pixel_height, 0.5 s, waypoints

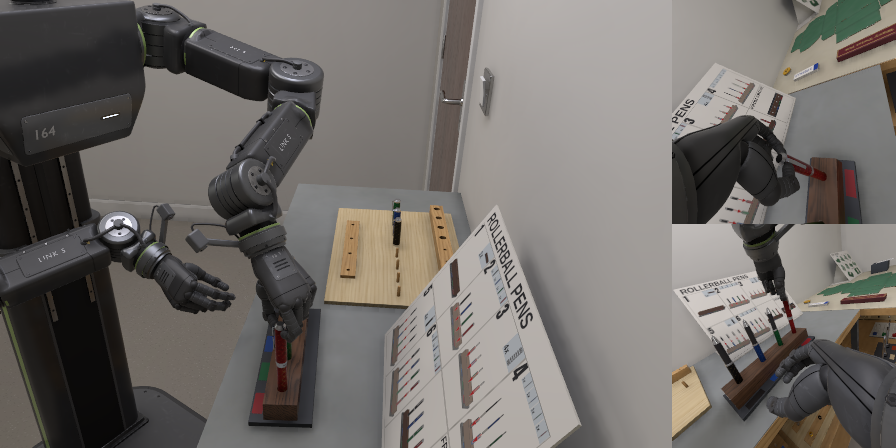R -178 543 776, 80 53 28, 32 0 -95, 26, tips 13 20 104, 20 58 105, 5 59 105, -8 34 55, -18 33 50. L -62 479 591, 3 100 3, -63 0 78, 4, tips 15 -27 90, 15 -50 92, 6 -38 53, -9 -35 47, -18 -35 43. Base. Camera 616, 1 46 89, 100 -2 0

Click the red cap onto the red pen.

R224292073500501500501t500499500i500500500m500500500r500500499l500500500 L282339127500500500496t502483490i504518488r501501501l501501502 B500500500
